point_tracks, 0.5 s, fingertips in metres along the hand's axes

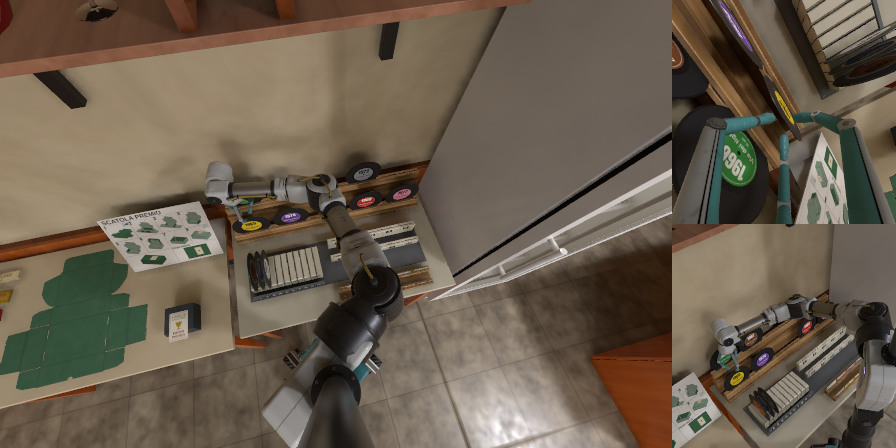R -399 -39 1181, 0 44 90, -73 62 -30, 33, tips 0 -23 200, 19 12 200, -20 12 200. Base. Head -49 64. Camera 1270, 0 -43 -90
0: (234.9, 200.0, 1.073)
1: (249.1, 210.4, 1.189)
2: (239.1, 217.7, 1.173)
3 thumb: (0.000, -0.023, 0.200)
4 index: (0.019, 0.012, 0.200)
5 middle: (-0.020, 0.012, 0.200)
base: (0.000, 0.000, 0.000)
head: (-0.850, 1.121)

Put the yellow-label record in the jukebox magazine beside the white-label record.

0: (235.4, 201.1, 1.081)
1: (248.5, 211.9, 1.195)
2: (240.5, 217.9, 1.183)
3 thumb: (0.000, -0.017, 0.200)
4 index: (0.015, 0.009, 0.200)
5 middle: (-0.016, 0.009, 0.200)
head: (-0.848, 1.121)
